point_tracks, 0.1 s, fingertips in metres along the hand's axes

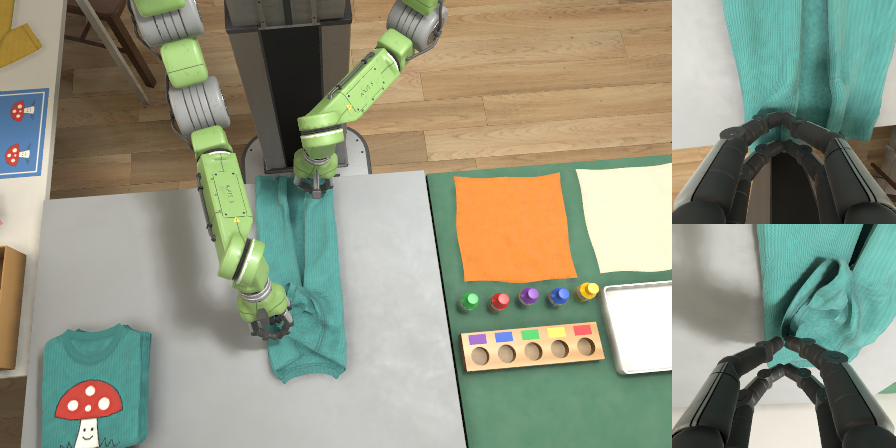R -126 213 1104, 14 61 78, 97 -25 2, 0, tips 18 -8 147, 18 8 148, -18 5 147, -18 -5 147. L -55 -96 1235, -11 32 94, -99 -3 -10, 0, tips 19 2 147, 18 -7 147, -18 -7 148, -18 7 148. Base. Camera 1179, 0 -32 -95
0: (259.8, 296.7, 1.010)
1: (269.8, 326.8, 1.104)
2: (279.1, 324.4, 1.104)
3 thumb: (0.018, -0.008, 0.147)
4 index: (0.018, 0.008, 0.148)
5 middle: (-0.018, 0.005, 0.147)
6 ring: (-0.018, -0.005, 0.147)
10: (315.0, 159.0, 1.122)
11: (307.0, 181.5, 1.234)
12: (315.7, 181.8, 1.236)
13 thumb: (0.019, 0.002, 0.147)
14 index: (0.018, -0.007, 0.147)
15 middle: (-0.018, -0.007, 0.148)
16 ring: (-0.018, 0.007, 0.148)
base: (0.000, 0.000, 0.000)

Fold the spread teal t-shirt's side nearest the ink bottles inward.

0: (259.6, 298.2, 1.026)
1: (269.3, 327.8, 1.120)
2: (278.5, 325.5, 1.120)
3 thumb: (0.018, 0.011, 0.138)
4 index: (0.018, -0.018, 0.134)
5 middle: (-0.018, -0.018, 0.134)
6 ring: (-0.018, 0.018, 0.134)
10: (314.3, 160.2, 1.129)
11: (306.4, 182.7, 1.241)
12: (315.0, 183.1, 1.243)
13 thumb: (0.018, -0.030, 0.124)
14 index: (0.018, 0.038, 0.112)
15 middle: (-0.018, 0.038, 0.112)
16 ring: (-0.018, -0.039, 0.111)
